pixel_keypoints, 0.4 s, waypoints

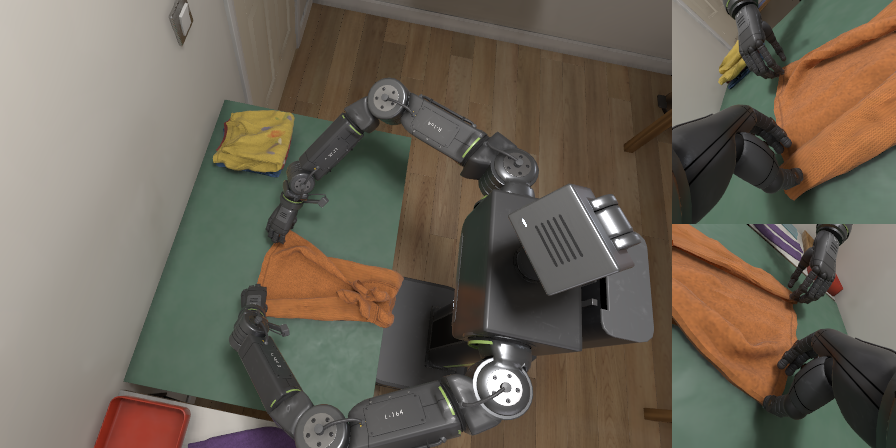R -143 26 1182, -7 36 93, -52 79 -34, 35, tips 13 16 105, 17 63 105, 3 63 105, -11 63 102, -23 65 91. L -198 214 1103, -7 35 93, 7 93 -35, 27, tips 13 -20 104, 18 -59 105, 4 -59 105, -10 -60 102, -23 -62 92. Base. Camera 1155, 7 -36 -93

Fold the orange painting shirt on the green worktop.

R449493515t500500500i500500501m500500500r500500500l499499501 L422604518427627518427606515t500501500i500500500m500500500r500499500l500500500 B500500500
